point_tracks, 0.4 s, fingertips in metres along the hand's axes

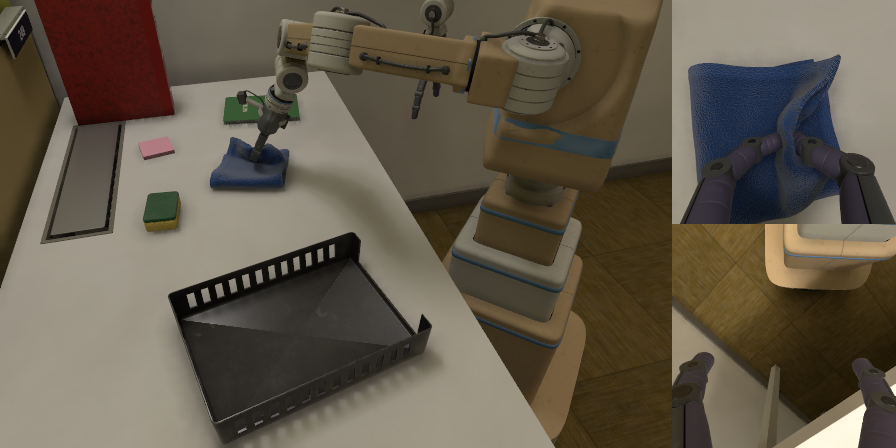R 238 -322 1332, 0 77 64, -50 55 -67, 126, tips 0 -74 146, 0 74 147. L -188 -166 1188, -41 62 67, 16 -67 72, 3, tips 0 11 145, 0 -8 144. Camera 672, 0 -77 -64
0: (430.5, 56.8, 1.255)
1: (435.2, 90.9, 1.381)
2: (414.1, 112.5, 1.283)
3 thumb: (0.000, -0.074, 0.146)
4 index: (0.000, 0.074, 0.147)
10: (272.0, 113.8, 1.108)
11: (256.7, 150.0, 1.196)
12: (254.1, 155.5, 1.180)
13 thumb: (0.000, 0.011, 0.145)
14 index: (0.000, -0.008, 0.144)

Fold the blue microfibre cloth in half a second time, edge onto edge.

0: (430.5, 56.8, 1.255)
1: (435.2, 91.0, 1.381)
2: (414.0, 112.6, 1.283)
10: (271.8, 118.2, 1.105)
11: (255.8, 155.0, 1.190)
12: (253.8, 160.0, 1.176)
13 thumb: (0.000, -0.012, 0.132)
14 index: (0.000, 0.022, 0.125)
